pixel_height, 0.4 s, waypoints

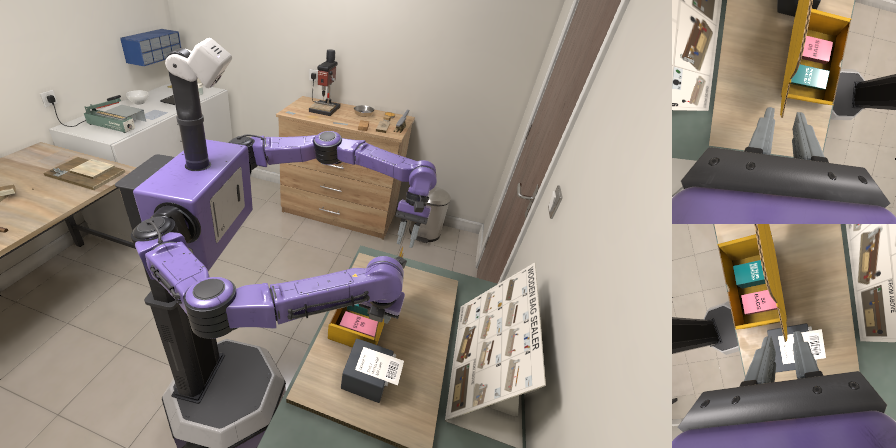R 157 743 642, 12 93 36, 94 1 -35, 27. L 266 744 939, -13 93 -35, -94 -1 34, 28. Base. Camera 991, 4 59 81, 100 -6 0

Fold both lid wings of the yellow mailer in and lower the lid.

R378320198499500499500 L401256198 B500500500
